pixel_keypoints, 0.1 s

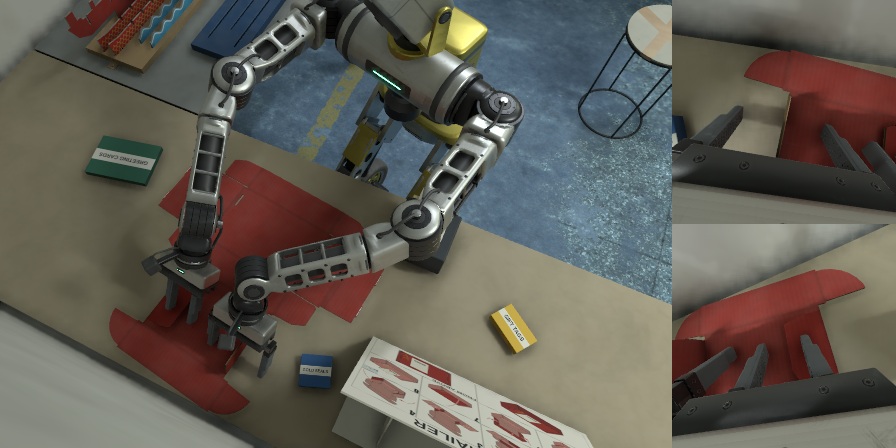R -309 171 991, -28 85 44, -84 -44 31, 46. L -190 252 959, -25 77 59, -85 -46 25, 109. Base. Camera 990, -1 -43 -90

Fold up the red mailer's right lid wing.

R355555502357638503335616501 L409632509375666511429721507
